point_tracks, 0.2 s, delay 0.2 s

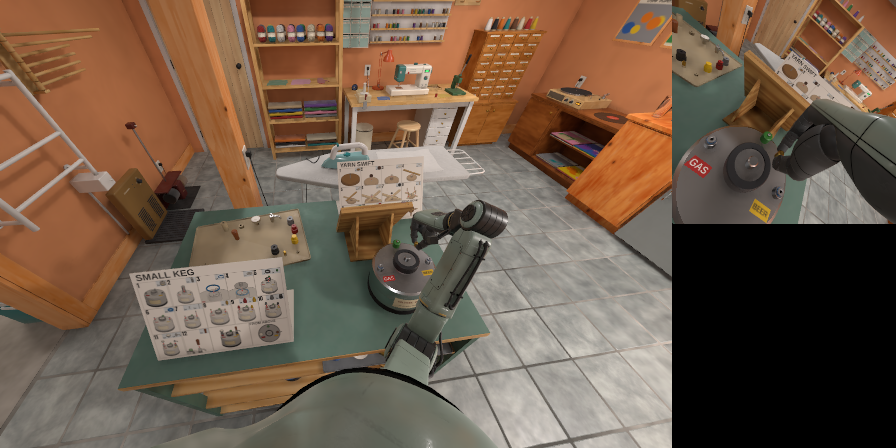R 266 59 750, -2 67 74, -26 -72 65, 0, tips 20 43 149, 22 69 150, 8 53 78, -13 51 69. Base. Head 21 45. Camera 817, 0 -71 -71
0: (428.6, 215.6, 0.661)
1: (418.2, 243.6, 0.744)
2: (415.2, 238.9, 0.757)
3: (0.020, 0.043, 0.149)
4: (0.022, 0.069, 0.150)
5: (0.008, 0.053, 0.078)
6: (-0.013, 0.051, 0.069)
base: (0.000, 0.000, 0.000)
head: (0.368, 0.787)

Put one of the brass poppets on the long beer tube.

0: (445.5, 224.2, 0.682)
1: (433.9, 250.7, 0.764)
2: (430.9, 245.8, 0.777)
3: (0.021, 0.050, 0.147)
4: (0.023, 0.063, 0.148)
base: (0.000, 0.000, -0.001)
